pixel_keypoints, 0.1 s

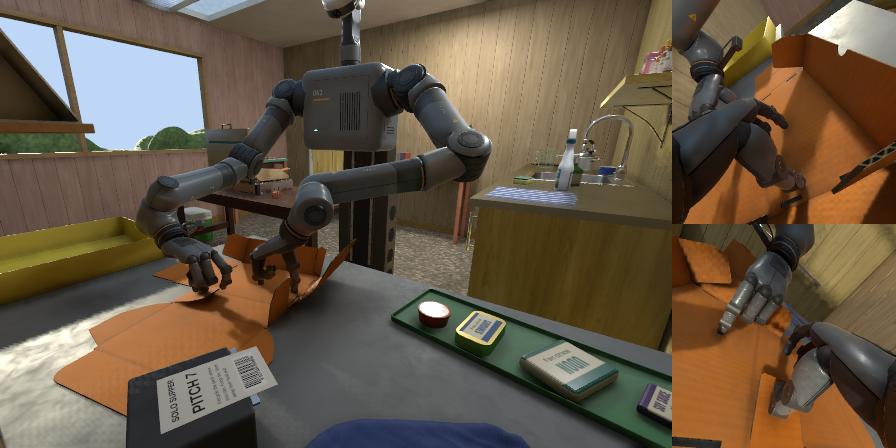R -258 143 642, 30 95 4, 75 -21 -63, 27, tips 17 17 108, 27 76 109, 6 44 75, -13 41 67. L -139 137 695, -2 96 28, 95 10 -30, 51, tips 17 1 123, 28 -90 125, 6 -44 74, -13 -41 65. Base. Camera 339, 1 -96 -27

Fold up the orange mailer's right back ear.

R352500490366583488375581494t501500500i500500499m500500500r500500500 L438526506452603507428596504t500497501i500499500m500500499r500500500 B500500500
